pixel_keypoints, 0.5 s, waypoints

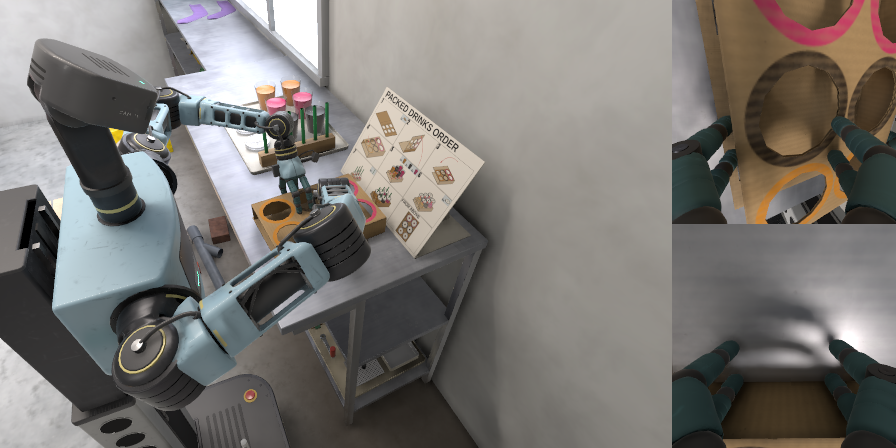R -9 87 1043, -2 71 71, -88 32 -34, 84, tips 18 -50 132, 19 50 131, -19 50 131, -19 -50 131. L -106 -59 1139, 19 91 38, 43 27 -86, 88, tips 19 52 131, 19 -52 131, -19 -52 131, -19 53 131. Base. Camera 1698, 1 -71 -70

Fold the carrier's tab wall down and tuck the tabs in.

R495499501513537501478558501i500500500m500500501r500500501 L450406508467471512455461500t500500500i500505501m500507501r500497500 B500500500
